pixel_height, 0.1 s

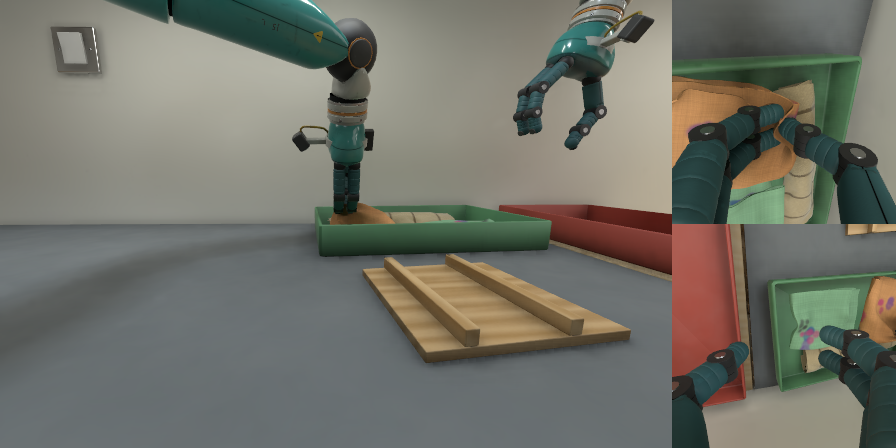R 336 -66 448, -27 96 -2, -96 -27 -10, 59, tips 0 -39 146, 12 38 147, -12 38 147. L 14 52 500, -1 90 43, -4 -43 90, 0, tips 0 4 142, 12 -8 146, -12 -8 145. Base. Head 0 10. Camera 112, 0 18 98, 100 0 0

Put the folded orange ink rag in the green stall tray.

R551130178500500500501t500500500i500500500m500500500 L341203060500500500500t500486493i500514494m500513494 B500500500 E500500
